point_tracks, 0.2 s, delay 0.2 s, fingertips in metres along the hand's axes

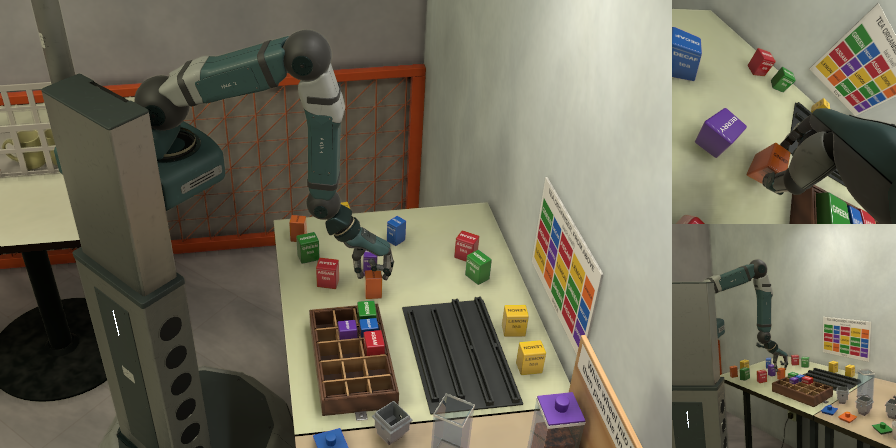R 89 119 1981, 1 82 58, 99 5 -10, 27, tips 15 17 125, 15 75 126, 6 43 74. Base. Camera 1356, -2 -80 -60
0: (373.3, 232.2, 1.912)
1: (362.6, 272.6, 1.983)
2: (382.5, 273.8, 1.978)
3 thumb: (0.015, 0.017, 0.125)
4 index: (0.015, 0.075, 0.126)
5 middle: (0.006, 0.043, 0.074)
base: (0.000, 0.000, 0.000)

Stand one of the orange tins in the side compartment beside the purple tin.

0: (373.3, 232.1, 1.912)
1: (366.7, 272.8, 1.982)
2: (378.4, 273.6, 1.979)
3 thumb: (0.015, 0.023, 0.124)
4 index: (0.015, 0.068, 0.126)
5 middle: (0.007, 0.043, 0.073)
